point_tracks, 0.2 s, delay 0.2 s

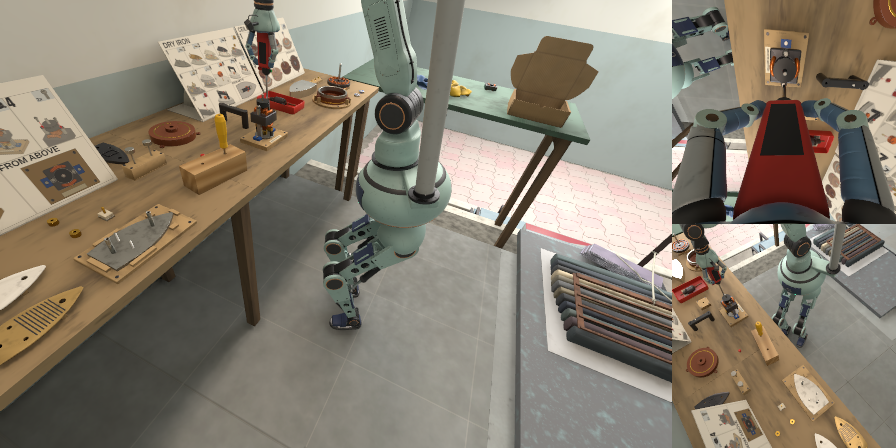R -238 -555 1070, -10 75 65, -63 -56 54, 40, tips 0 -30 146, 25 14 146, -21 14 146. Base. Camera 1412, 10 -75 -66
0: (263.4, 18.7, 0.991)
1: (269.7, 62.5, 1.053)
2: (260.7, 57.7, 1.086)
3: (0.000, -0.030, 0.146)
4: (0.025, 0.014, 0.146)
5: (-0.021, 0.014, 0.146)
base: (0.000, 0.000, 0.000)

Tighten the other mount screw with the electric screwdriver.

0: (263.9, 24.6, 1.002)
1: (268.9, 67.0, 1.068)
2: (262.2, 63.3, 1.093)
3: (0.000, -0.003, 0.134)
4: (-0.006, -0.005, 0.126)
5: (0.008, -0.004, 0.126)
